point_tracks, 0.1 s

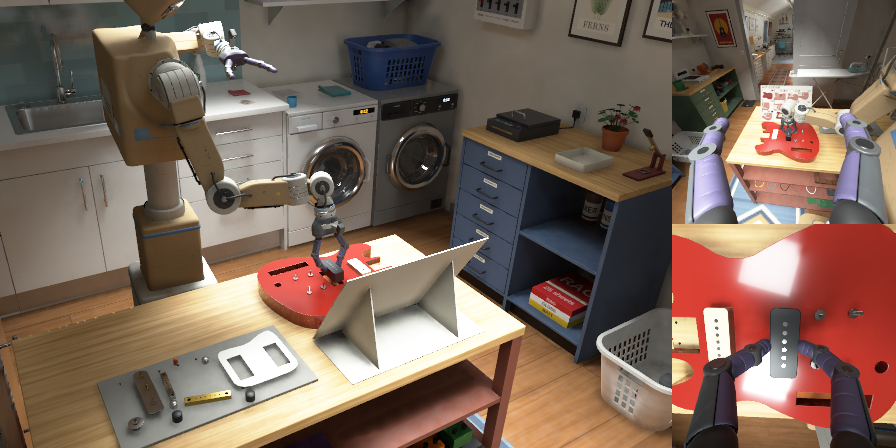R -13 116 1733, 11 95 29, -86 24 -45, 28, tips 0 -22 146, 0 23 146. L -252 -456 1826, 60 55 -58, -78 26 -56, 126, tips 0 75 146, 0 -74 147. Base. Camera 979, 3 -89 -46
0: (325.6, 223.7, 1.698)
1: (337.8, 261.1, 1.743)
2: (323.3, 265.7, 1.722)
3: (0.000, -0.022, 0.146)
4: (0.000, 0.023, 0.146)
10: (231.6, 56.4, 1.895)
11: (230.3, 75.2, 1.785)
12: (271.9, 69.1, 1.867)
13: (0.000, 0.075, 0.146)
14: (0.000, -0.074, 0.147)
base: (0.000, 0.000, 0.000)

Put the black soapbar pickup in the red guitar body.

0: (320.7, 226.2, 1.700)
1: (334.2, 263.3, 1.742)
2: (324.2, 267.3, 1.728)
3: (0.000, -0.008, 0.141)
4: (0.000, 0.001, 0.138)
10: (231.0, 56.3, 1.894)
11: (229.7, 75.1, 1.784)
12: (271.3, 69.1, 1.866)
